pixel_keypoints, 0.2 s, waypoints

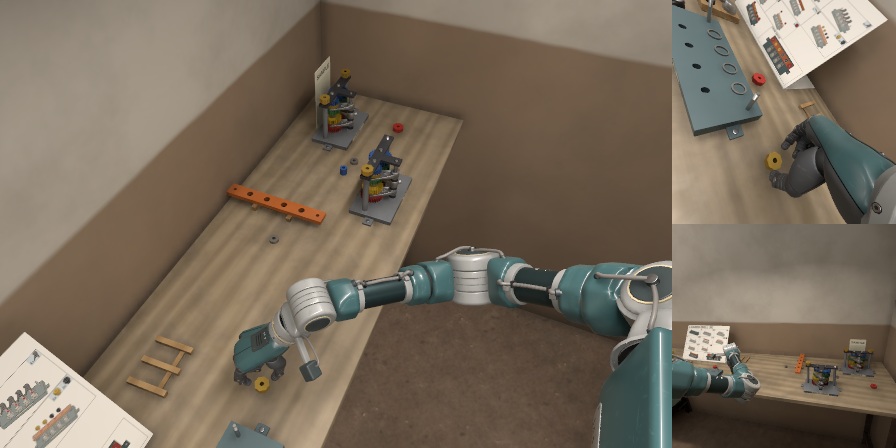R -142 292 929, -1 67 74, -98 15 -15, 22, tips 15 21 124, 15 72 125, 6 43 74, -10 41 66, -21 39 59. Base. Camera 924, 0 -67 -74

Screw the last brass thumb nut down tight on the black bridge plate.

R418689515434731513416736514t500500500i500500500m500500500l500500500 B500500500
